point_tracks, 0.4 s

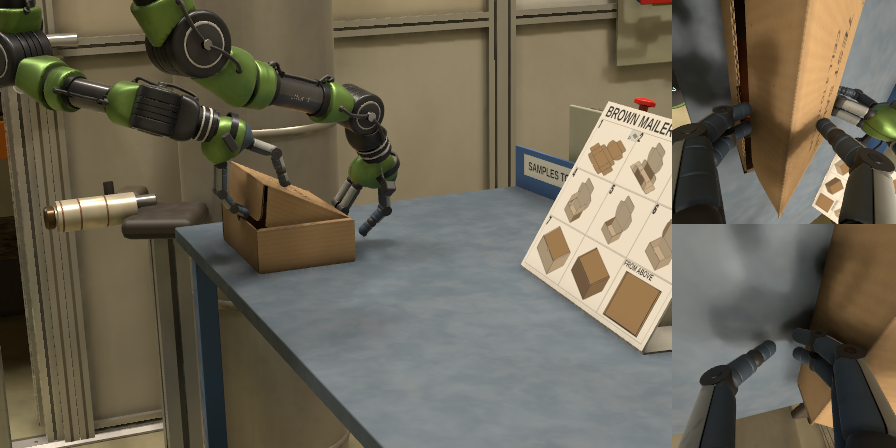R 36 6 2019, -27 88 39, -88 -5 -48, 17, tips 0 -17 145, 12 17 147, -12 17 147. L -129 -52 1938, 50 79 37, 80 -58 15, 71, tips 0 45 146, 12 -43 146, -12 -43 146. Base. Camera 536, -4 -97 -25
0: (373.8, 166.2, 1.972)
1: (364.0, 226.6, 2.028)
2: (346.0, 225.6, 2.010)
3: (0.000, -0.017, 0.145)
4: (0.012, 0.017, 0.147)
5: (-0.012, 0.017, 0.147)
10: (223.3, 136.6, 1.894)
11: (281.7, 178.0, 1.945)
12: (238.9, 208.2, 1.931)
13: (0.000, 0.045, 0.146)
14: (0.012, -0.043, 0.146)
15: (-0.012, -0.043, 0.146)
base: (0.000, 0.000, 0.000)

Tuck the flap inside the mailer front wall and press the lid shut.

0: (373.2, 166.4, 1.972)
1: (363.8, 226.8, 2.028)
2: (345.3, 225.8, 2.010)
3: (0.000, -0.018, 0.145)
5: (-0.012, 0.019, 0.147)
10: (233.5, 135.2, 1.900)
11: (281.8, 186.3, 1.949)
12: (241.5, 207.2, 1.933)
13: (0.000, 0.044, 0.146)
14: (0.012, -0.043, 0.147)
15: (-0.012, -0.043, 0.147)
